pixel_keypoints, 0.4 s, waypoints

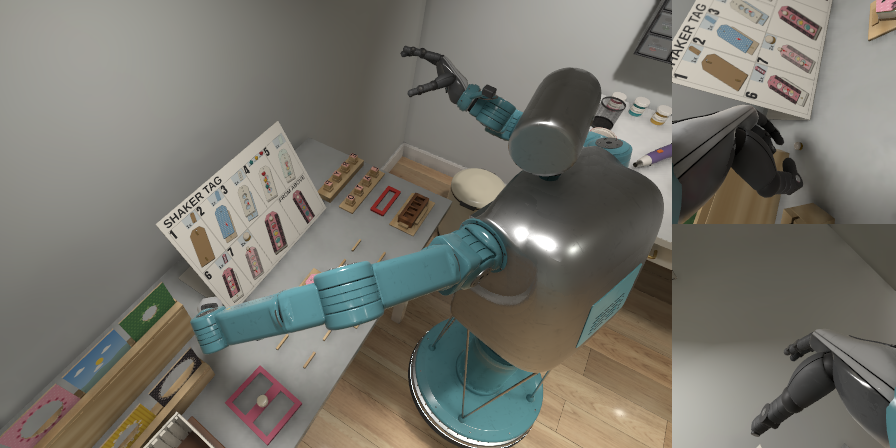R 173 -356 980, -100 2 -8, -5 -95 32, 96, tips 15 -12 123, 21 106 124, 4 106 125. L -283 246 966, -21 68 70, 33 73 -60, 15, tips 17 -26 106, 17 -68 108, 6 -43 74. Base. Camera 975, 0 -62 -79

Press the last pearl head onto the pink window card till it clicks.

R622272500 L375617555377670548373648550t500500500i500500500m500500500 B500500500
